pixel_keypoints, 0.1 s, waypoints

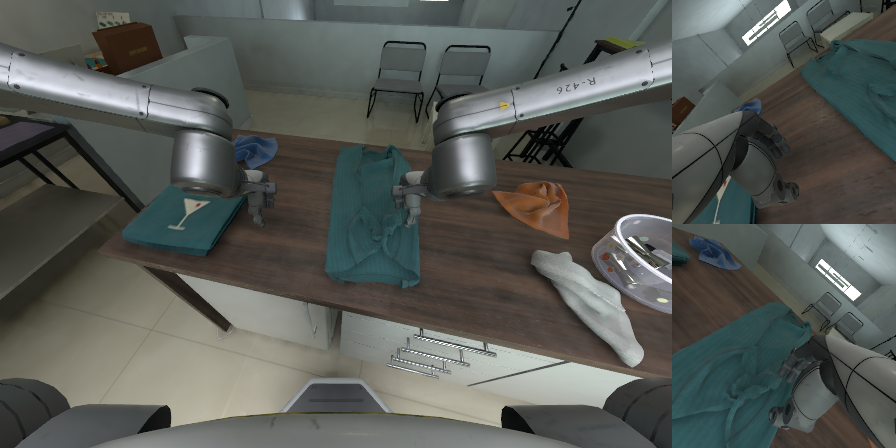R 168 -26 550, 1 65 76, 0 -76 65, 44, tips 14 20 134, 25 81 135, 7 81 135, -11 82 131. L -173 -28 547, 0 66 75, 1 75 -66, 44, tips 14 -21 134, 25 -81 136, 7 -81 135, -11 -82 131. Base. Head 0 49. Camera 1377, 0 -65 -76

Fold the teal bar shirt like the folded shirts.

R582423494571500491565468499t500500500i500499500m500499500r500499500 L416420493427495499431470490t500500500i500500500m500500500r500500500 B455483462 E504498
